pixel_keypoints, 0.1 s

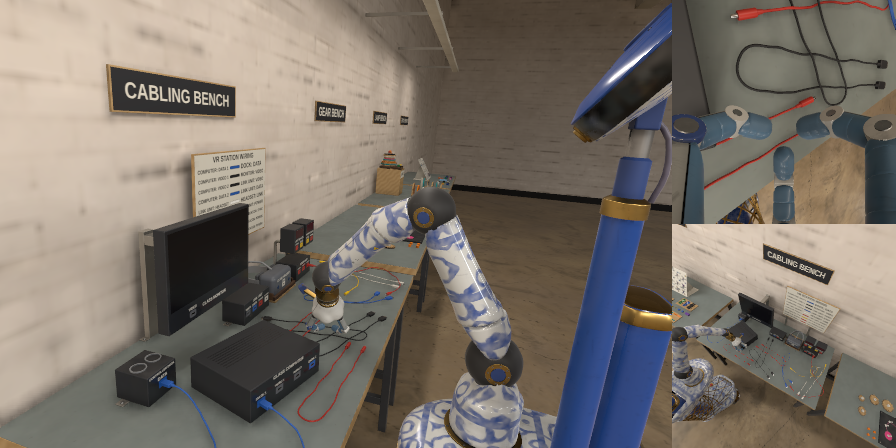R -21 295 1198, 0 66 75, 92 -30 26, 24, tips 0 -20 133, 17 10 133, -17 10 133. Base. Camera 702, 6 -97 -24

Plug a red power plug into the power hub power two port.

R498627524493662522510654518t500500500i501500500m499501500 B500500500
